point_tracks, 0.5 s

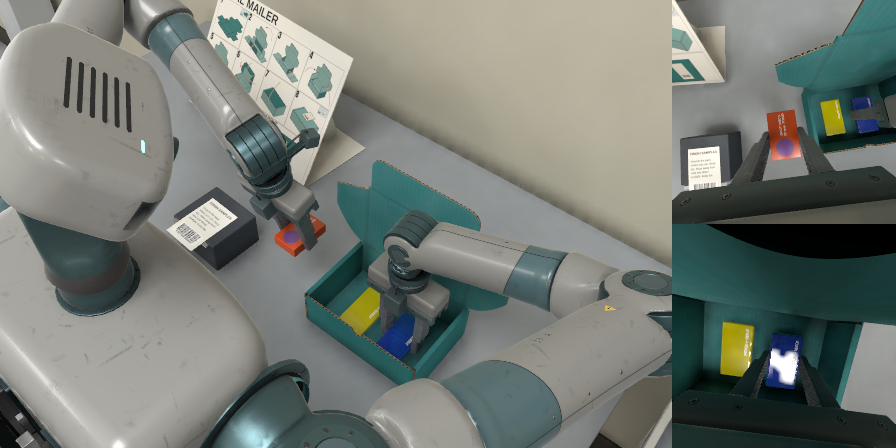R 116 195 1177, 1 66 75, 77 48 -43, 54. L -67 16 1177, 18 49 85, 75 50 -44, 49. Base. Camera 1038, -1 -66 -75
0: (405.8, 294.3, 1.087)
1: (384.0, 322.7, 1.193)
2: (418.2, 346.0, 1.161)
10: (279.7, 196.4, 1.075)
11: (311.1, 242.1, 1.162)
12: (282.9, 222.5, 1.192)
base: (0.000, 0.000, 0.000)

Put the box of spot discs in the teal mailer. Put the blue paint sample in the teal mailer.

0: (405.5, 296.1, 1.091)
1: (381.6, 322.4, 1.199)
2: (420.6, 349.0, 1.163)
10: (279.5, 196.4, 1.075)
11: (309.7, 241.2, 1.163)
12: (284.1, 223.4, 1.191)
